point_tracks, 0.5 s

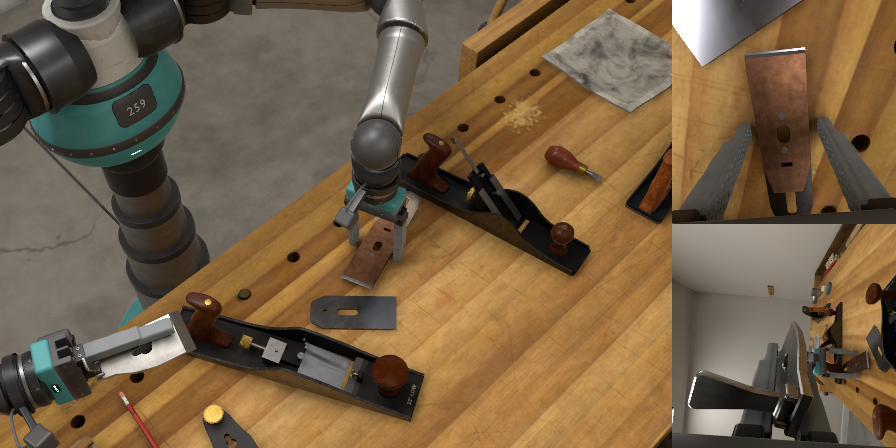R -195 124 942, 93 -32 20, 3 60 80, 12. L 63 34 1313, 3 63 78, -89 -34 31, 66. Camera 1080, -4 -61 -79
0: (58.4, 369.5, 0.919)
1: (160.7, 325.2, 0.930)
2: (166.2, 339.1, 0.955)
10: (375.0, 195.1, 1.219)
11: (350.6, 235.3, 1.326)
12: (399.4, 254.2, 1.299)

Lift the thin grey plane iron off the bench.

0: (58.2, 369.3, 0.918)
1: (161.6, 327.7, 0.934)
2: (165.1, 336.5, 0.950)
10: (375.0, 195.9, 1.221)
11: (350.6, 236.0, 1.328)
12: (399.3, 254.9, 1.301)
